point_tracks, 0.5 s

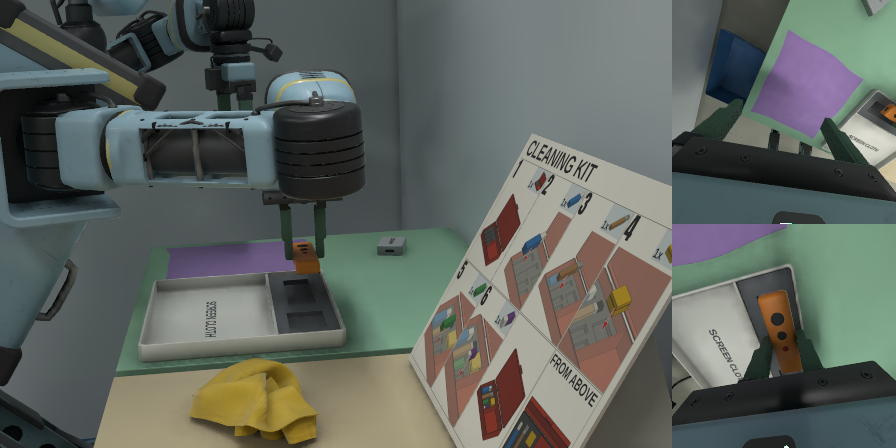R -45 37 1351, 4 97 22, 99 -6 10, 33. L -173 -157 1628, 4 97 22, 39 19 -90, 110. Base. Camera 412, -4 -97 -22
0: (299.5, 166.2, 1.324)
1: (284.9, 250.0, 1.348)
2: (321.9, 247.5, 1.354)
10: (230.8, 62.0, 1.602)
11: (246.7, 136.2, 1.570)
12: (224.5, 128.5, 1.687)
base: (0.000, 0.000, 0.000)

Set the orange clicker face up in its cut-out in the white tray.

0: (287.5, 186.0, 1.324)
1: (274.2, 269.2, 1.348)
2: (307.7, 267.1, 1.353)
10: (230.9, 62.0, 1.602)
11: (246.8, 136.3, 1.570)
12: (224.6, 128.5, 1.687)
